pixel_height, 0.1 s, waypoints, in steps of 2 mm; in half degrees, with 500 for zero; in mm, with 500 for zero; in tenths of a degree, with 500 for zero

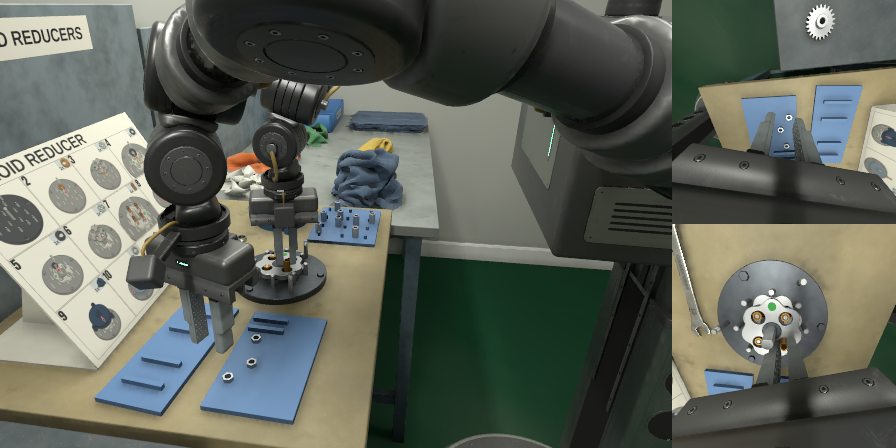R -88 399 704, 0 100 0, 99 0 12, 11. L -143 339 418, 0 100 0, -89 0 46, 26. Base. Camera 1306, 0 43 90, 100 0 0

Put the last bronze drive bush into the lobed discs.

R286260449500500500495 L211333484500499500500 B500500500
